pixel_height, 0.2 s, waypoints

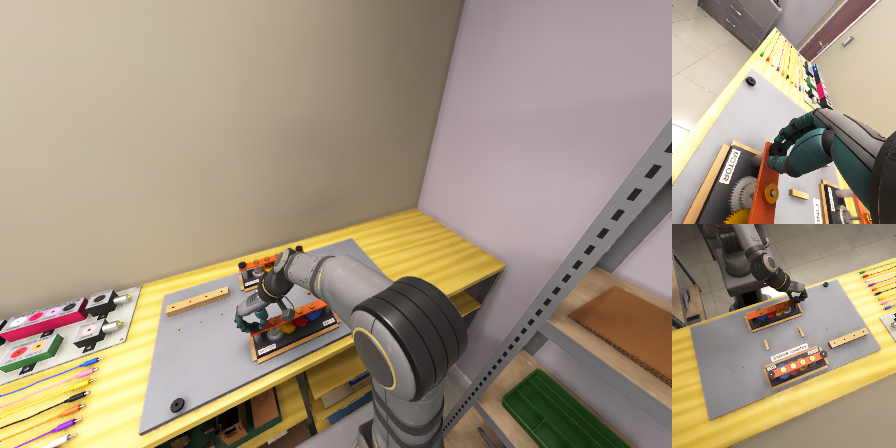R -206 529 331, -4 100 -1, -99 -4 -12, 17, tips 13 25 105, 20 55 105, 5 55 105. Base. Camera 624, 0 55 83, 100 0 0

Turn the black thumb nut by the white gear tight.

R254325095500561500485t501511497i499495499m500496499 B500500500
